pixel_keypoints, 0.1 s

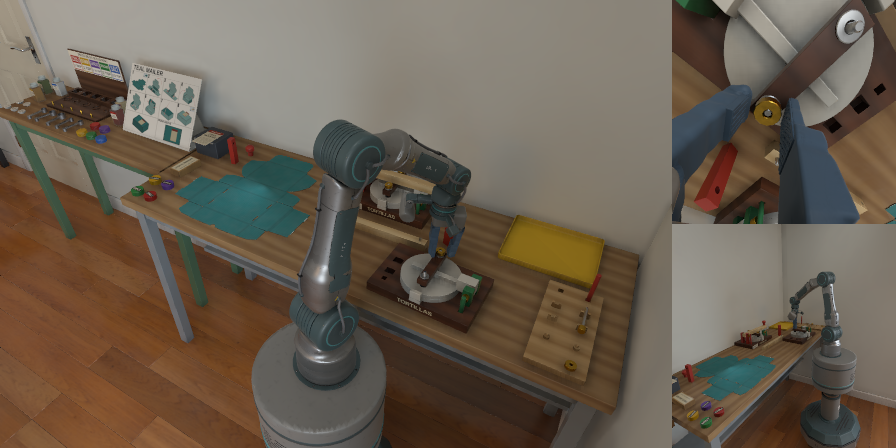R 277 75 1322, -2 78 63, -100 -8 6, 33. Base. Camera 987, -2 -78 -62

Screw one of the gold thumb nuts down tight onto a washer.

R605489496607538503591544487 B500500500
